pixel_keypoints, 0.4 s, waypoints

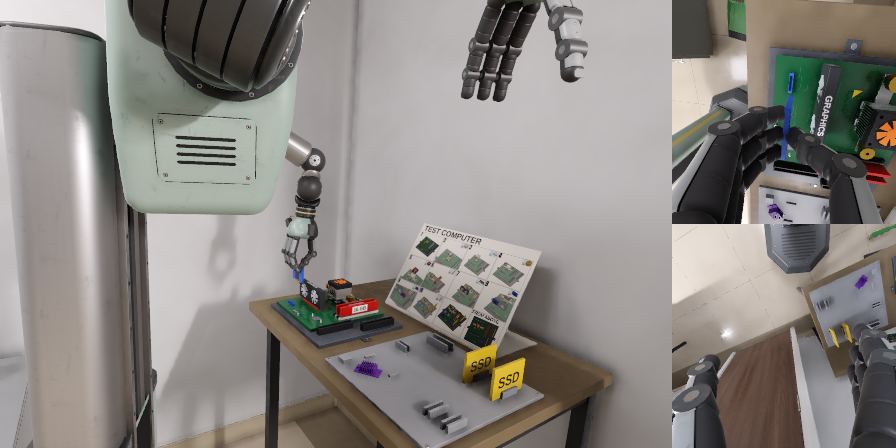R 207 -164 447, -5 98 18, -20 -18 96, 126, tips 0 -75 145, 23 74 147, 0 74 147, -23 74 147. L -113 123 1193, -15 98 11, 83 6 55, 0, tips 0 10 144, 23 -6 146, 0 -6 146, -23 -6 146. Base. Camera 482, 5 -98 -18

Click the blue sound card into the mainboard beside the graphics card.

R698122500 L459526523456583523451584524t500461470i500523487m500521488r500523487 B500500500
